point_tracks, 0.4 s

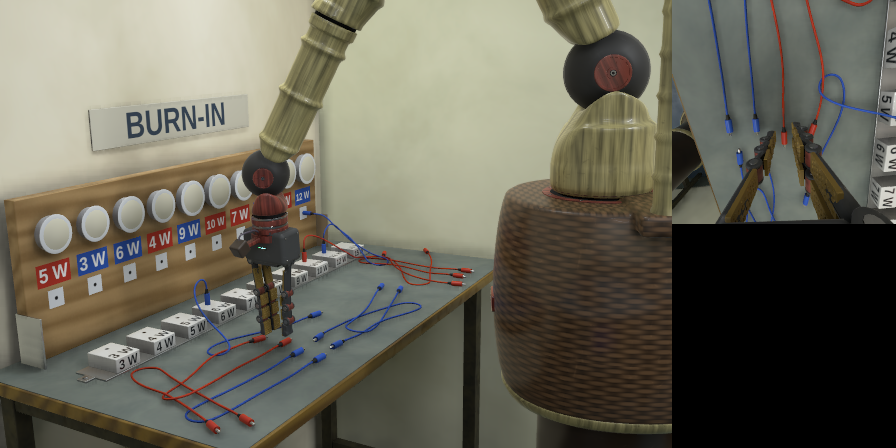R -105 179 1408, 6 96 28, -82 -11 56, 26. Base. Camera 1309, -3 -98 -22
0: (272.1, 259.0, 1.375)
1: (287.3, 323.9, 1.396)
2: (267.5, 319.2, 1.421)
base: (0.000, 0.000, 0.000)

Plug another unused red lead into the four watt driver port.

0: (272.3, 259.2, 1.377)
1: (287.4, 324.0, 1.397)
2: (267.7, 319.4, 1.423)
